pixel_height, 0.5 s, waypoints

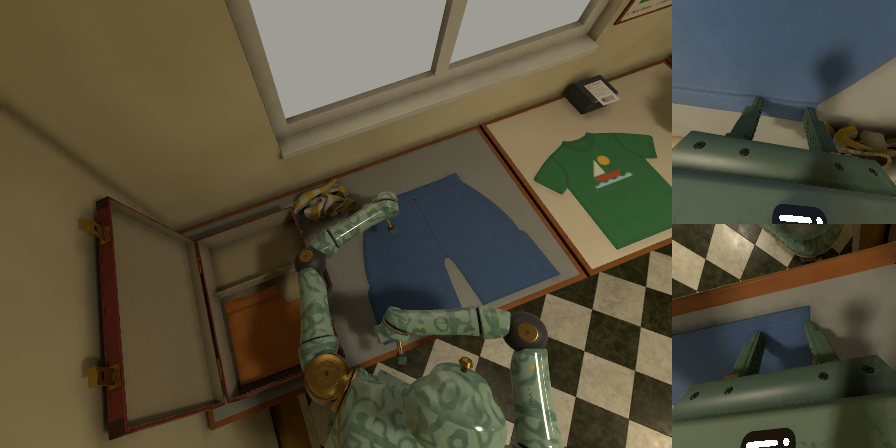R 97 1096 108, 0 100 0, -94 0 -35, 54. L 68 1092 544, -9 91 40, -97 0 -23, 54. Base. Camera 1110, -7 91 41, 100 7 0

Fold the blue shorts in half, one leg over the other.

R395329012500500500494 L378208015500500500495 B500500500
